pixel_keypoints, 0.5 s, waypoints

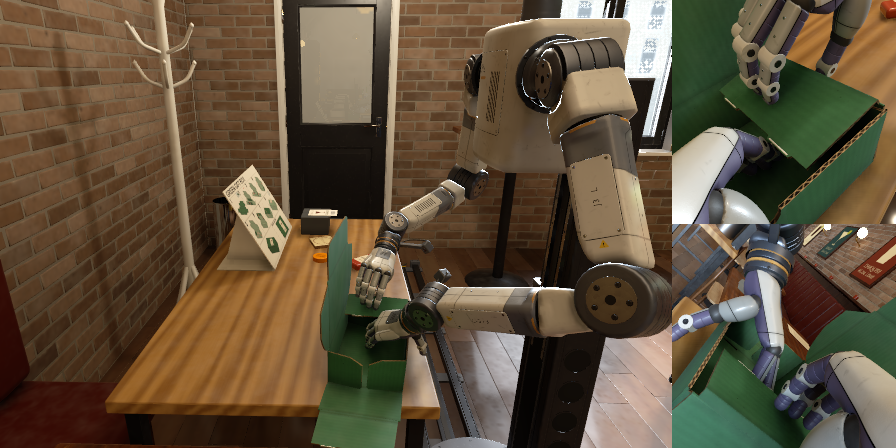R 96 193 1077, -27 96 -5, -19 -11 -98, 50, tips 14 12 124, 21 76 125, 4 77 125, -13 74 122, -28 77 109. L 146 274 1012, 23 75 62, 84 17 -52, 96, tips 15 9 123, 21 -106 124, 4 -107 125, -12 -108 121, -29 -104 102. Base. Camera 1413, 0 -95 -33

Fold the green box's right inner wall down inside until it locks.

R550551488537619490535624502t502511500i500500500m500500500r500500500l500500500 L552642511588698504546682506t500499500i500501500m500500500r493520505l500500500 B500500500
